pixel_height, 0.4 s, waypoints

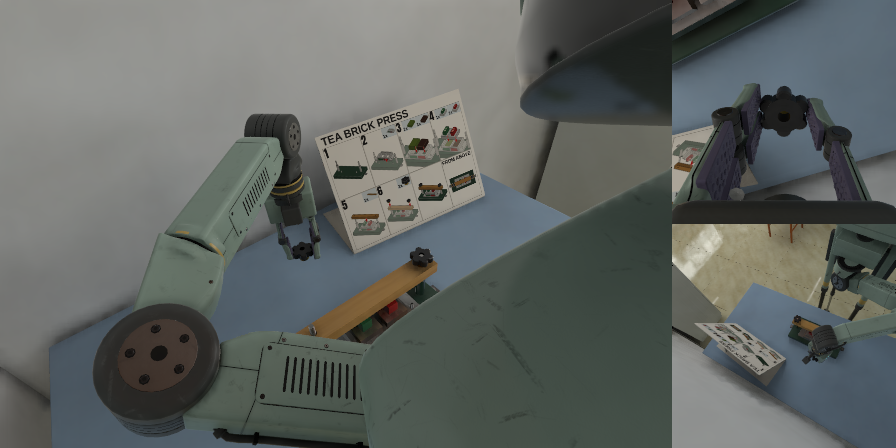R -129 500 513, 0 100 0, -98 0 -18, 40. Base. Camera 665, -8 65 75, 99 12 0

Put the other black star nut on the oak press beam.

R302257180500433500487 B499500500
